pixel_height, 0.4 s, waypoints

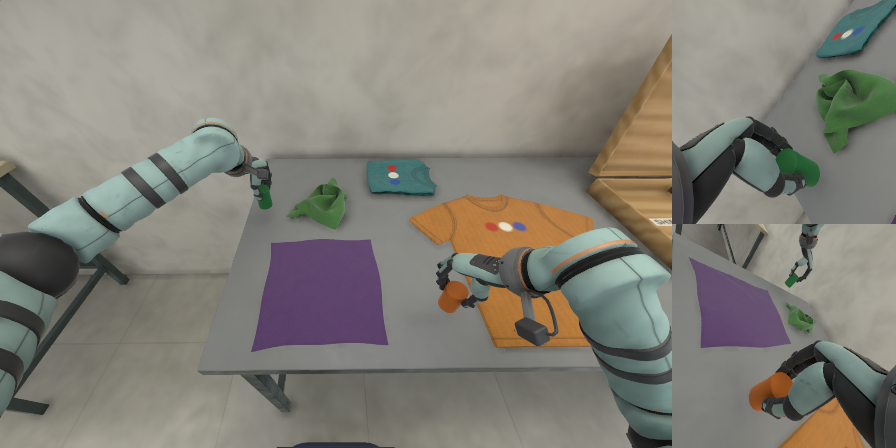R 206 399 215, 0 100 0, -58 0 81, 30, tips 13 16 105, 18 58 105, 4 59 105. L -183 398 495, 0 100 1, -17 0 -99, 30, tips 13 -15 104, 18 -57 105, 3 -58 105. Base. Head 0 35. Camera 507, 0 72 69, 100 0 0

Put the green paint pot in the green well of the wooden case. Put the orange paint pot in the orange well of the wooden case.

R428272119501495500485t502523494i499485496m500491497 L258204120499516500486t502477494i499515495m501509497 B500500500 E501500
